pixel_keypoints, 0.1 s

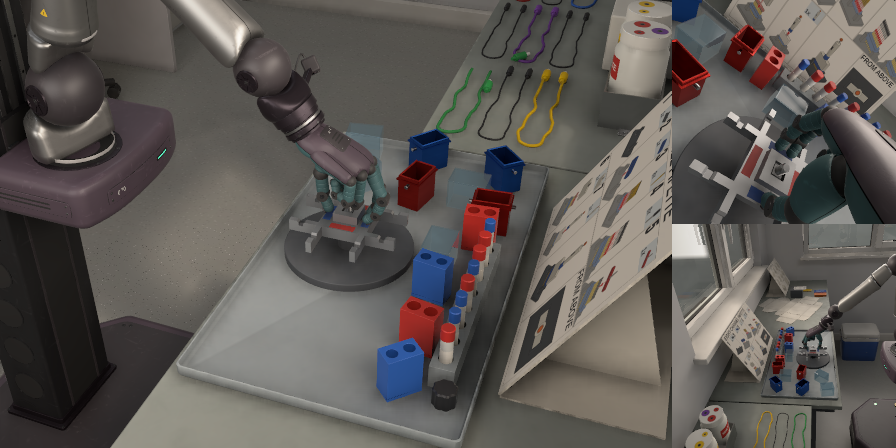R 19 -23 1237, 1 81 58, 94 19 -28, 47, tips 15 16 124, 24 78 126, 6 78 125, -10 40 62, -22 40 56. Base. Camera 778, -1 -82 -58

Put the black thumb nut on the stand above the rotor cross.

R512364499489466500536480499t500500500i500500500m500500500r500500502l500500502 B500500500
